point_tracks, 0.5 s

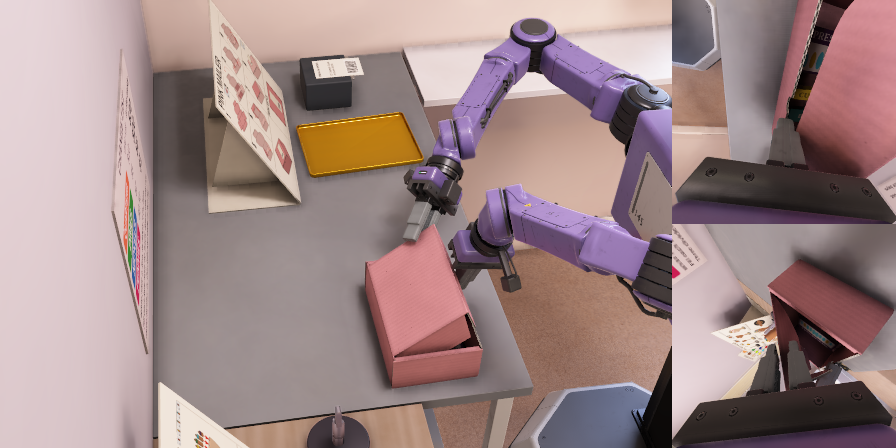R 143 25 1529, -39 87 -29, 61 49 63, 16. L 220 98 1514, -25 57 79, -96 -2 -28, 0. Camera 1186, 0 -74 -68
0: (438.9, 179.4, 1.564)
1: (409.3, 232.1, 1.517)
2: (420.6, 241.8, 1.540)
10: (485.6, 241.3, 1.419)
11: (454.3, 278.6, 1.511)
12: (464.6, 278.7, 1.517)

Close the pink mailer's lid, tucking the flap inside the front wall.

0: (442.9, 177.0, 1.529)
1: (411.3, 237.8, 1.514)
2: (430.0, 243.0, 1.559)
10: (484.8, 243.1, 1.422)
11: (453.9, 280.1, 1.514)
12: (464.4, 280.1, 1.519)
